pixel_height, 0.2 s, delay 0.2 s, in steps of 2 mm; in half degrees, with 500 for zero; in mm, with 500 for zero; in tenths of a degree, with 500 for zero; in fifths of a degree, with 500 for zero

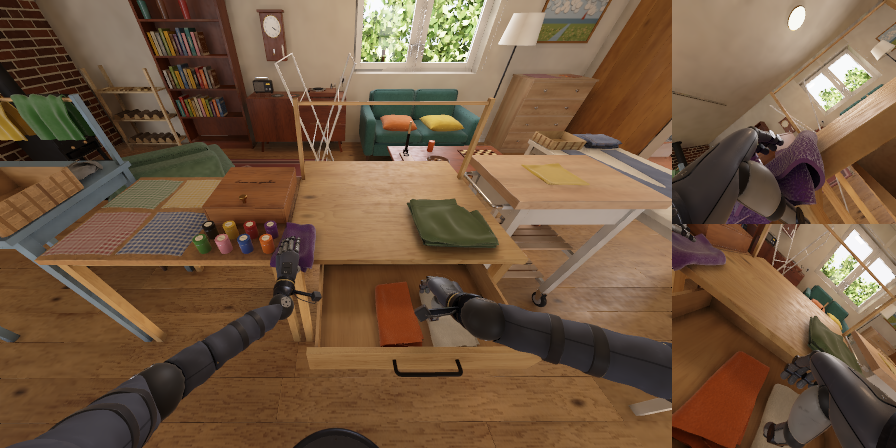R 259 584 326, 0 99 14, 0 -14 99, 62, tips 15 8 124, 21 85 125, 4 85 125, -13 86 122, -28 88 109. L -145 638 550, 0 57 82, 0 82 -57, 96, tips 15 12 123, 21 -105 124, 4 -106 125, -12 -106 122, -28 -104 102. Base. Head 0 41. Camera 1437, 0 66 75, 100 0 0

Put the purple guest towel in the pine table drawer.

R427302426500500500499t500500500i500500500m500500500r500500500l500500500 L296255402500500500470t500481501i500524501m500519500r500518500l501514506 B500500500
